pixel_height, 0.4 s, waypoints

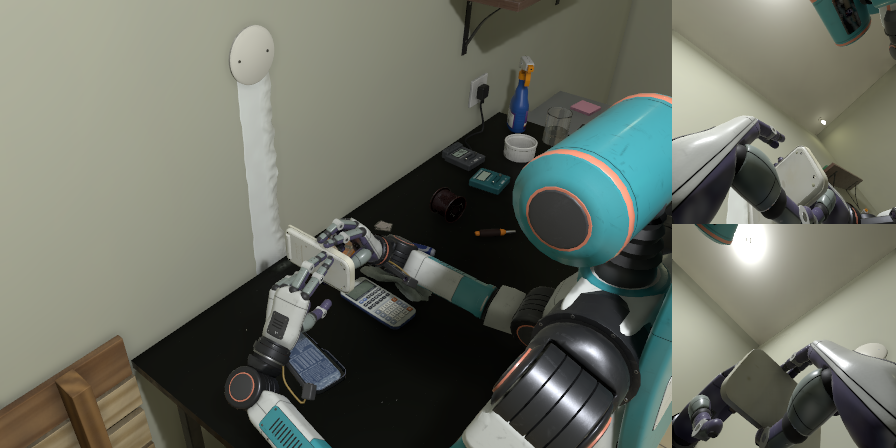R -23 757 937, -77 1 -63, -2 -100 1, 74, tips 15 -3 123, 24 86 123, 6 86 123, -8 29 64, -17 31 56. L -27 764 874, 57 0 82, 0 100 0, 91, tips 15 6 122, 24 -100 120, 7 -101 123, -8 -31 78, -18 -32 70. Camera 959, -1 59 81, 100 1 0

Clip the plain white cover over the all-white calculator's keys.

R327256202500500500485t501535497i499484500m500482497r500499499l500500501 L336273196503499499499t500500500i500500500m500500500r500500500l500500500
